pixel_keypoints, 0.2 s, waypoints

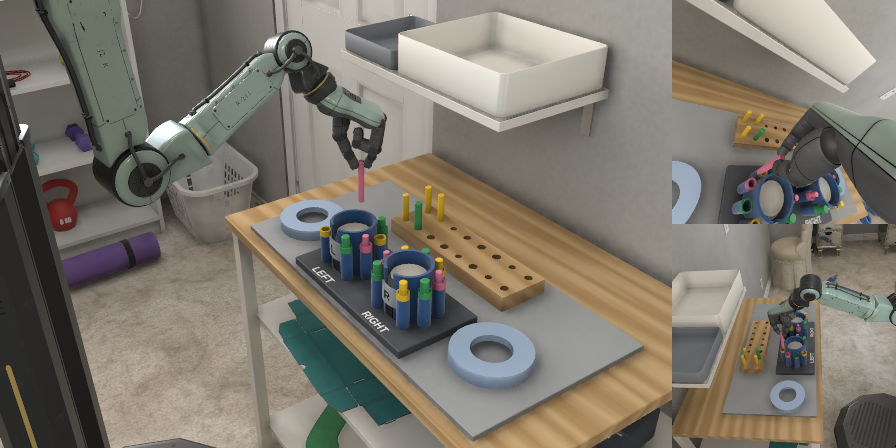R 49 -122 1451, 5 86 51, 100 -7 1, 0, tips 20 43 148, 22 68 150, 8 54 76, -13 51 67. Base. Camera 857, -4 -86 -51

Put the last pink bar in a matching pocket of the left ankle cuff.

R518320500514407500524406500t501511497i502489496m500500500r500500500 B500500500
